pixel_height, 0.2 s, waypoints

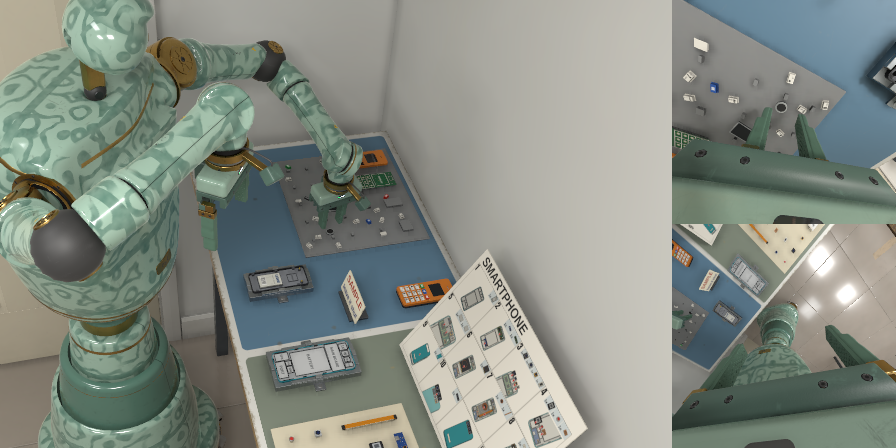R -105 955 998, -1 100 0, -31 0 -95, 110. L 89 1414 1488, -5 100 8, -87 -1 -49, 34. Base. Camera 1465, 5 69 72, 100 -7 0

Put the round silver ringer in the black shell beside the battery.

R225216510500500499500 L330219047500500500499 B500500500
